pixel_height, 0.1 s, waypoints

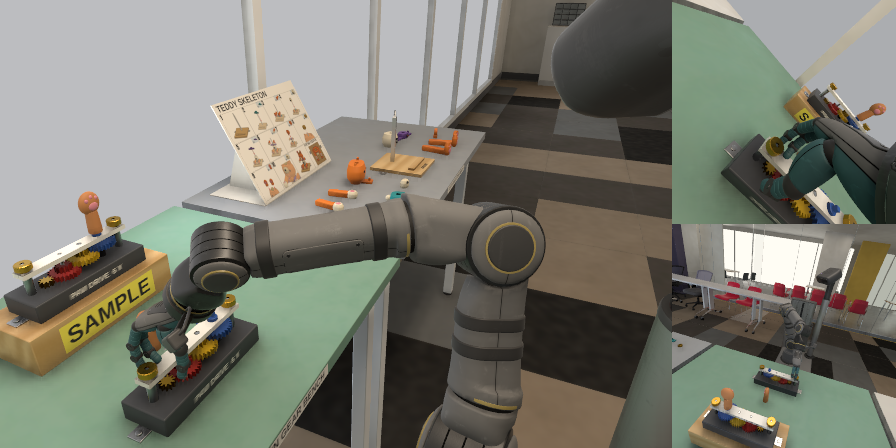R -231 456 497, 0 100 0, -91 -1 42, 44, tips 12 11 104, 21 74 105, 5 60 104. Base. Camera 548, 0 44 90, 100 0 0

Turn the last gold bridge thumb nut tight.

R172363091500500500486t500500500i498486499m501506502 B500500500
